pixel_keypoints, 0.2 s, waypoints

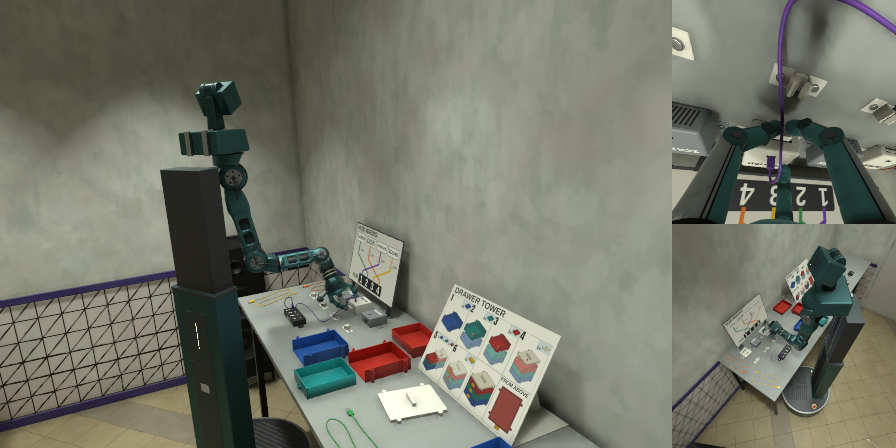R 37 346 1953, 36 81 47, -26 -40 88, 43, tips 0 -10 153, 9 5 152, -58 34 152. Base. Camera 825, -6 -97 -23

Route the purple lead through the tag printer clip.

R497587498509624501505614496t500500500i500500500m500500500 B500500500
